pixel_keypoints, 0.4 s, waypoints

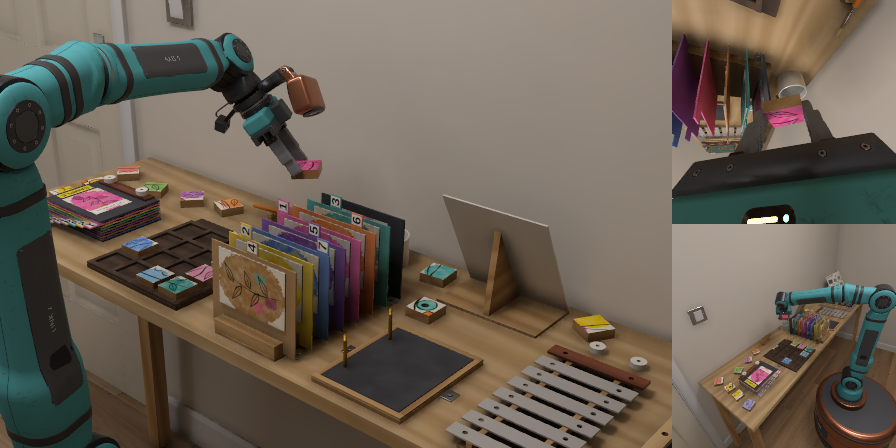R -72 -112 1785, 57 78 26, 15 -41 90, 49. Camera 817, 0 -92 -40

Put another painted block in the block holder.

R363353562386441557402427547
